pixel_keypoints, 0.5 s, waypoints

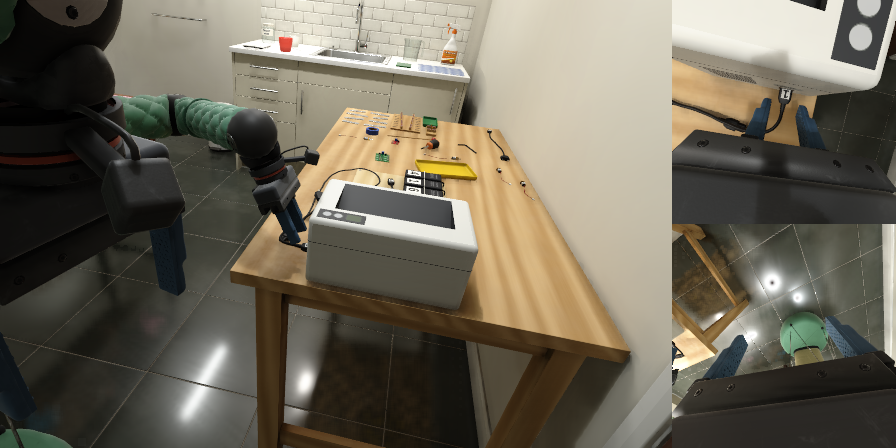R -158 70 267, -10 85 51, -40 44 -81, 110. L -78 15 777, 34 85 41, -20 49 -85, 36. Base. Camera 493, 9 -85 -51

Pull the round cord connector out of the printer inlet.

R225409500 L442447511462537511469515510 B500500500
